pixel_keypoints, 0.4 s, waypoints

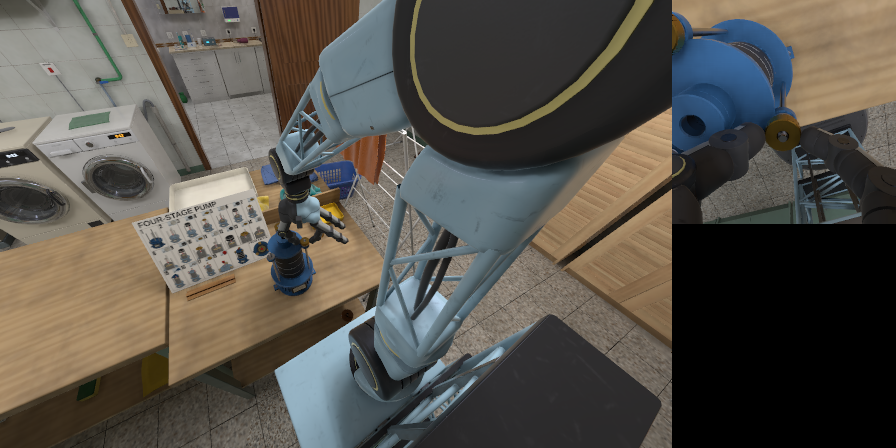R -101 48 717, 0 68 73, 99 -8 7, 27, tips 0 -27 176, 30 125 157, 0 23 178, -30 125 157. Base. Camera 1631, 0 -68 -73

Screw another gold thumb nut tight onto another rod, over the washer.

R463481503463520508472523496t500509497i500490509m500488495r500490509 B500500500
